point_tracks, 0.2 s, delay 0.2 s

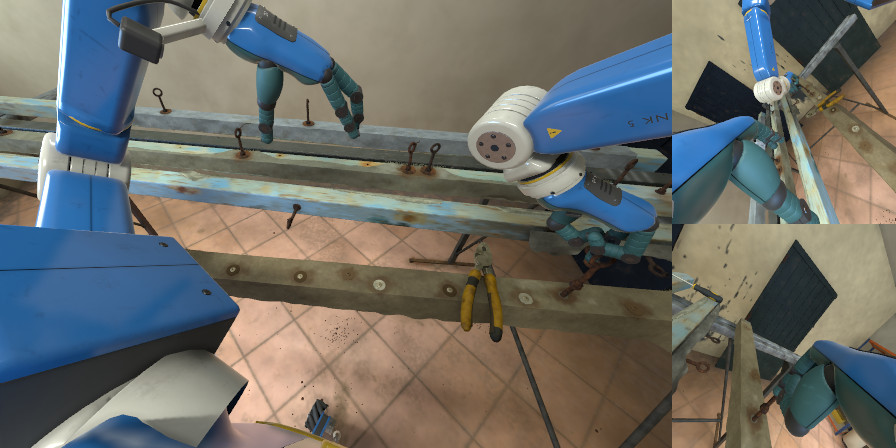R 352 44 360, 32 74 59, 74 20 -64, 0, tips 21 44 80, 17 50 125, 6 44 74. L -35 -125 350, 8 55 83, -100 8 5, 96, tips 15 13 123, 21 -106 124, 4 -107 125. Camera 1508, 0 -69 -72
0: (617.8, 182.8, 0.289)
1: (579.5, 252.8, 0.367)
2: (599.3, 256.8, 0.354)
3: (0.021, 0.044, 0.080)
4: (0.017, 0.050, 0.125)
5: (0.006, 0.044, 0.074)
10: (288.7, 25.2, 0.251)
11: (266.9, 134.5, 0.353)
12: (352.2, 126.4, 0.348)
13: (0.015, 0.013, 0.123)
14: (0.021, -0.106, 0.124)
15: (0.004, -0.107, 0.125)

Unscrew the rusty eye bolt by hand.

0: (649.9, 195.6, 0.271)
1: (602.5, 266.4, 0.349)
2: (624.5, 271.2, 0.336)
4: (0.016, 0.055, 0.126)
5: (0.006, 0.043, 0.074)
10: (284.1, 24.6, 0.247)
11: (263.6, 135.0, 0.350)
12: (349.6, 126.6, 0.345)
13: (0.015, 0.012, 0.122)
14: (0.021, -0.105, 0.124)
